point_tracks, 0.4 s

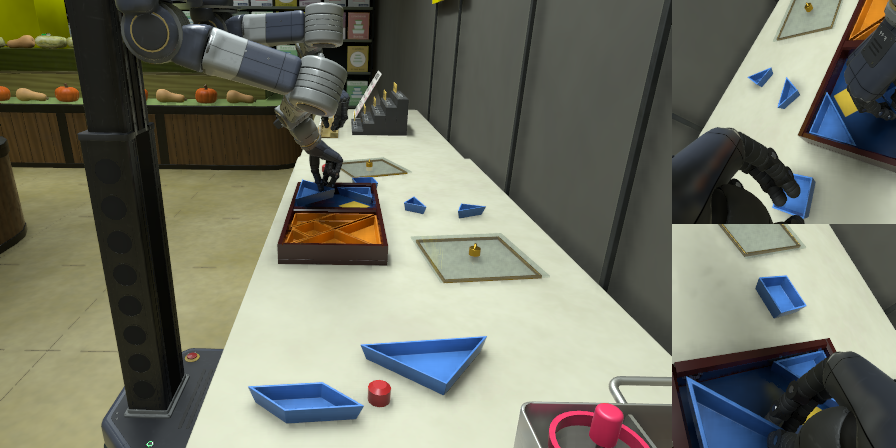R -36 -104 1335, -3 95 32, 78 -18 61, 0, tips 14 41 124, 24 51 125, 6 53 125, -10 43 56, -22 42 51. L -15 -299 1453, -7 91 41, -79 -30 53, 14, tips 15 -33 124, 23 -61 125, 7 -62 126, -10 -40 66, -22 -39 59. Base. Camera 445, 1 -93 -36
0: (323.2, 142.0, 1.297)
1: (319.2, 185.9, 1.329)
2: (324.9, 184.9, 1.341)
3: (0.014, 0.041, 0.124)
4: (0.024, 0.051, 0.125)
5: (0.006, 0.053, 0.125)
6: (-0.010, 0.043, 0.056)
7: (-0.022, 0.042, 0.051)
10: (332.8, 82.8, 1.404)
11: (325.5, 122.7, 1.462)
12: (334.4, 124.9, 1.445)
13: (0.015, -0.033, 0.124)
14: (0.023, -0.061, 0.125)
15: (0.007, -0.062, 0.126)
16: (-0.010, -0.040, 0.066)
17: (-0.022, -0.039, 0.059)
base: (0.000, 0.000, 0.000)

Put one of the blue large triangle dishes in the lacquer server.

0: (323.2, 150.0, 1.305)
1: (319.2, 193.4, 1.337)
2: (324.9, 192.5, 1.349)
3: (0.022, 0.080, 0.101)
4: (0.018, 0.030, 0.114)
5: (0.004, 0.034, 0.112)
6: (-0.011, 0.043, 0.055)
10: (332.8, 82.9, 1.404)
11: (325.6, 122.8, 1.462)
12: (334.4, 124.9, 1.445)
17: (-0.021, -0.039, 0.059)
